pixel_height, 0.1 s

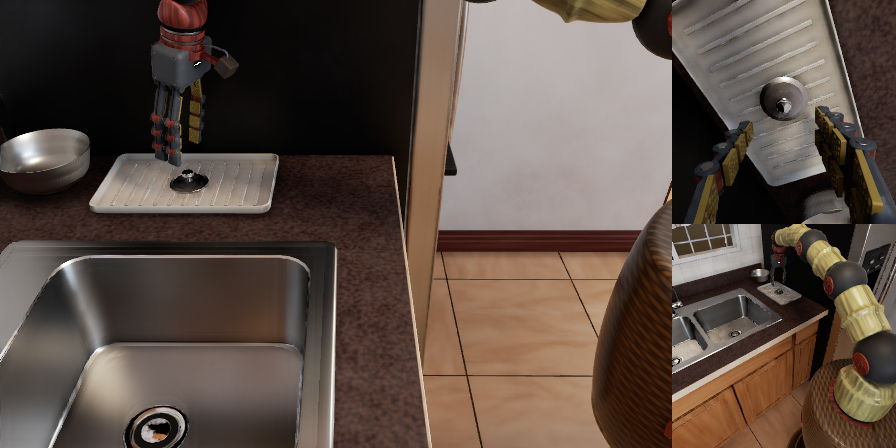R -263 473 913, -17 98 7, -38 0 -93, 66. Camera 731, -1 58 82, 100 1 0

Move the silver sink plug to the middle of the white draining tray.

R177114306500500500504
